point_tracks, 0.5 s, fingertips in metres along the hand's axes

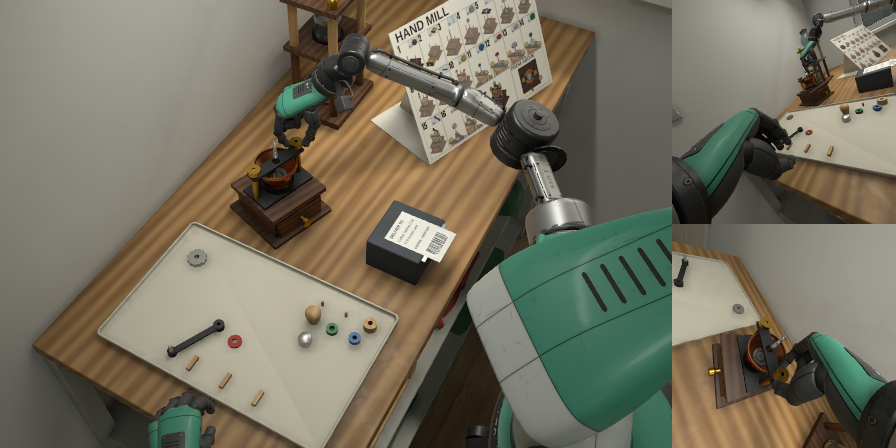R -76 -160 1395, -2 63 78, -100 1 -3, 10, tips 15 30 124, 16 66 125, 7 45 64, -10 43 56, -22 42 51. L -194 298 1091, 14 10 99, 21 97 -13, 16, tips 15 -32 124, 21 -62 125, 4 -62 125, -13 -63 122, -28 -65 109. Base. Camera 2004, -1 -63 -78
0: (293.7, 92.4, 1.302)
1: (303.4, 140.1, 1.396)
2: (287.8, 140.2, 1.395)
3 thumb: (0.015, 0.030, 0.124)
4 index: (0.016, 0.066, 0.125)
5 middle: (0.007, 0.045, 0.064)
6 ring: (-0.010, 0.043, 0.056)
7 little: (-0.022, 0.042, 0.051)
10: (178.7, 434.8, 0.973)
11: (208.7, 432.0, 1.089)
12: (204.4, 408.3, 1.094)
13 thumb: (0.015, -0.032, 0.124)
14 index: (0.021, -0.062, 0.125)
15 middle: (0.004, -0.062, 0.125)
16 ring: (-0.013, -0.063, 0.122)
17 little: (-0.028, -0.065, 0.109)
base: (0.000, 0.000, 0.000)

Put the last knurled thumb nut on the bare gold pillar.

0: (293.7, 92.8, 1.303)
1: (303.1, 140.4, 1.397)
2: (288.1, 140.5, 1.396)
3 thumb: (-0.001, 0.032, 0.124)
4 index: (0.031, 0.064, 0.125)
5 middle: (0.007, 0.045, 0.068)
6 ring: (-0.010, 0.041, 0.059)
7 little: (-0.021, 0.041, 0.054)
10: (178.6, 434.6, 0.973)
11: (208.6, 431.9, 1.089)
12: (204.3, 408.1, 1.094)
13 thumb: (0.015, -0.031, 0.124)
15 middle: (0.004, -0.063, 0.125)
17 little: (-0.028, -0.064, 0.109)
